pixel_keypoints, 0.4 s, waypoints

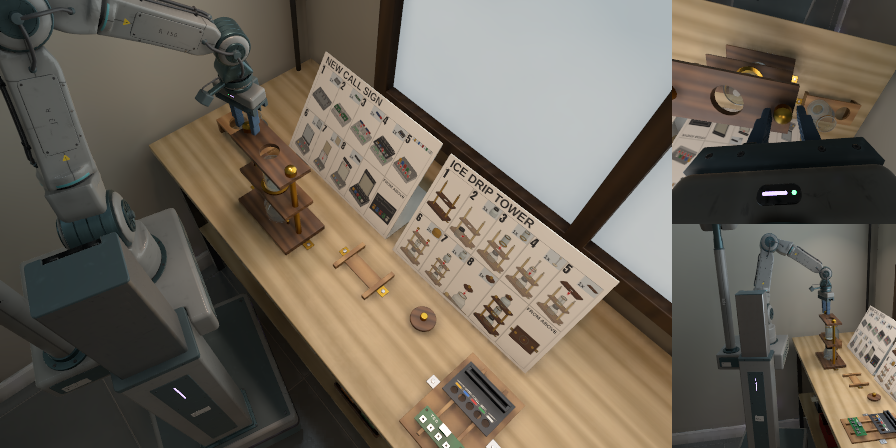R -204 -228 1113, 1 54 84, -82 -48 32, 36. Base. Camera 1095, -1 -54 -84

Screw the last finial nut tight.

R403291502425347514398355490 B499500500
